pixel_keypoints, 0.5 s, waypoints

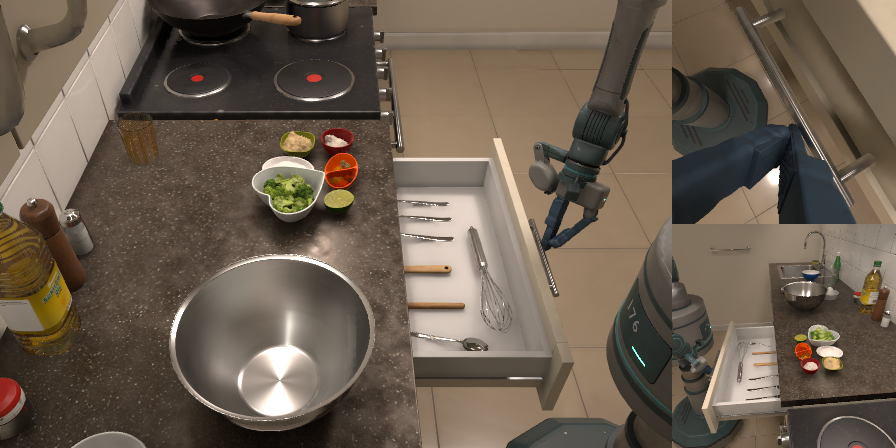R 424 43 1209, -24 90 36, -71 -42 56, 0. Camera 892, -1 -73 -69

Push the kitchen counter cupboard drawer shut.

R698451503677535503668528502
